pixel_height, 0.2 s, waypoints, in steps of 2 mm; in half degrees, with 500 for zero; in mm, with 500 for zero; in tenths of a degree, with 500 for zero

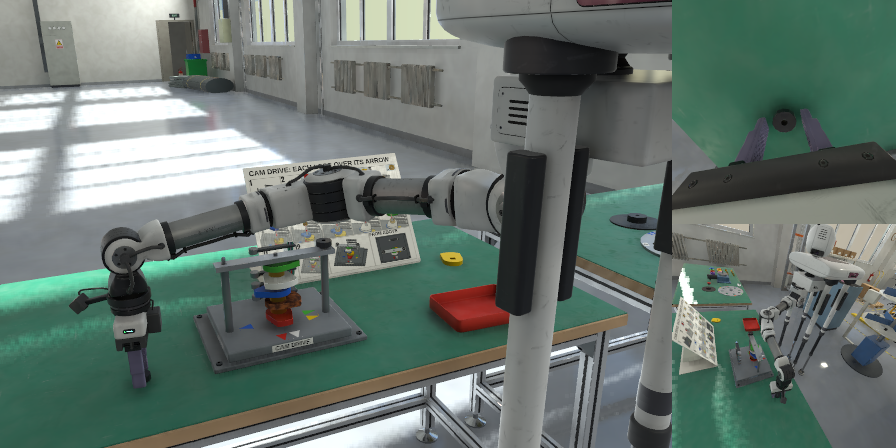R -351 542 878, 0 100 -1, -24 1 97, 46. Base. Camera 1383, -1 30 95, 100 2 0

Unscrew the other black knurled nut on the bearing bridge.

R138347443500503500500 B500500500
